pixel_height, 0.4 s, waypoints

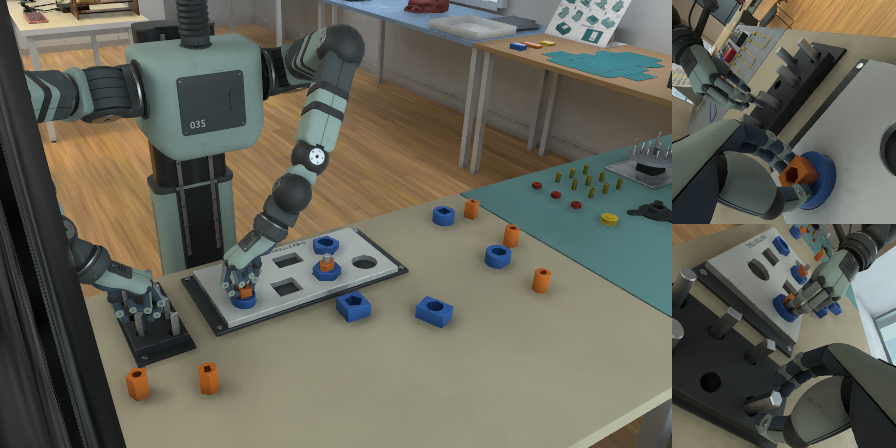R -328 637 824, 0 100 0, 96 0 28, 28, tips 12 19 104, 20 59 105, 5 59 105, -9 34 55. L -164 648 925, -1 100 -1, 86 2 51, 18, tips 13 -24 104, 20 -55 105, 5 -55 105, -8 -36 47. Base. Camera 698, 1 49 87, 100 -1 0

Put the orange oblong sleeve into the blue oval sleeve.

R137314061500500500499t500500500i500499500m500500500r500500499 L242287048500500500485t501490497i499505499m500506498r500501501
